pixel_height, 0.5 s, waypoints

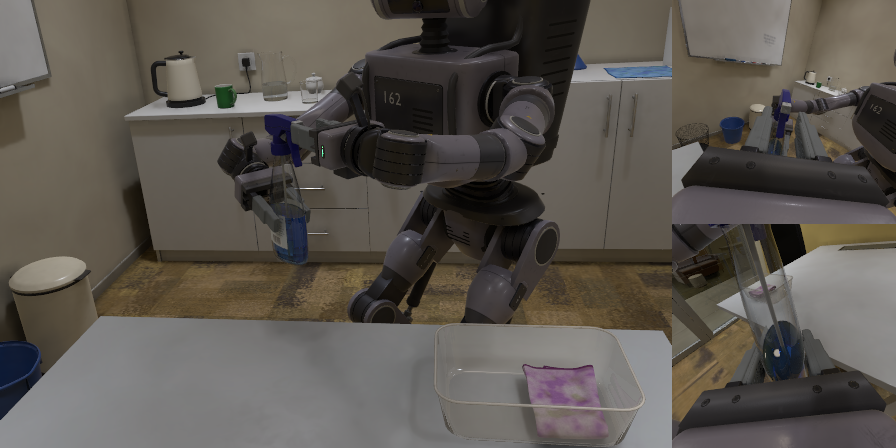R -107 392 992, 51 32 -80, -84 -1 -54, 50. L -53 223 912, -57 0 82, 82 1 57, 34. Camera 532, -3 38 92, 100 7 0

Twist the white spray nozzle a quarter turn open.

R288216141500500500494 L305129307499500501492
